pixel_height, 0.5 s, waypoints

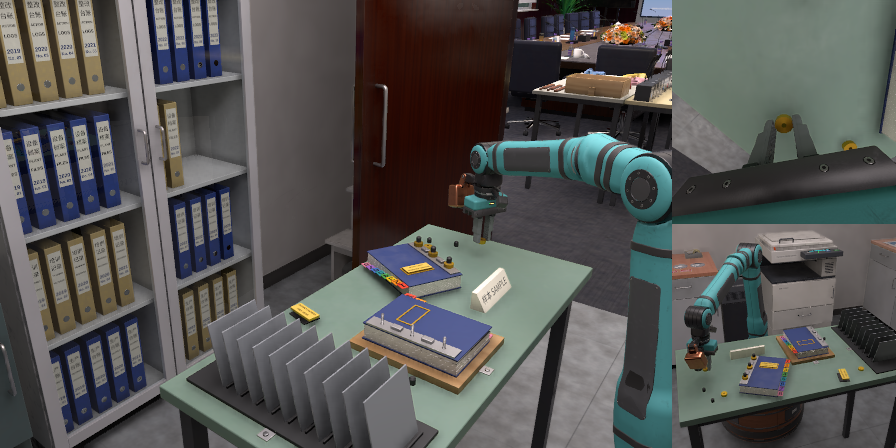R 403 638 1470, 0 100 0, -90 0 -44, 24. Base. Camera 695, 0 38 93, 100 0 0

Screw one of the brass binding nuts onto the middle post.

R469235107500451500476 B500500500
